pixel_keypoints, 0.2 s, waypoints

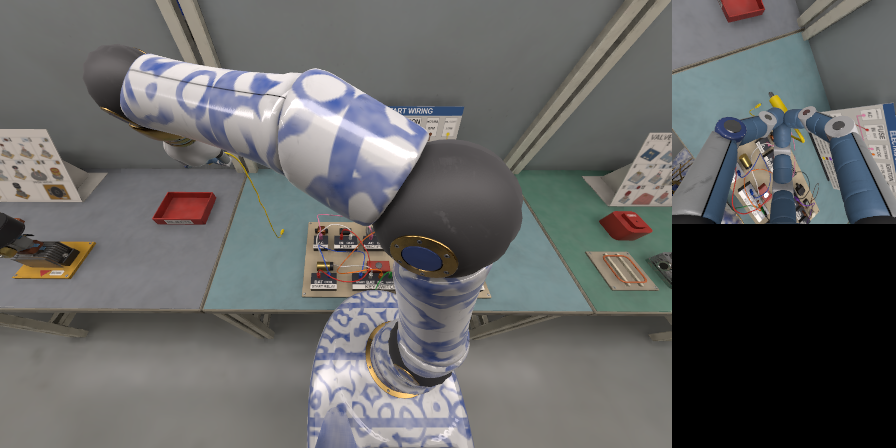R -267 -146 483, -21 -1 98, 79 -59 17, 0, tips 0 -8 147, 7 4 144, -8 2 144. Base. Head 0 55. Camera 770, 0 -57 -82

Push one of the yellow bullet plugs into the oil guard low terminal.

R337328421362355437368350433t500503499i488496492m511498494 B500500500
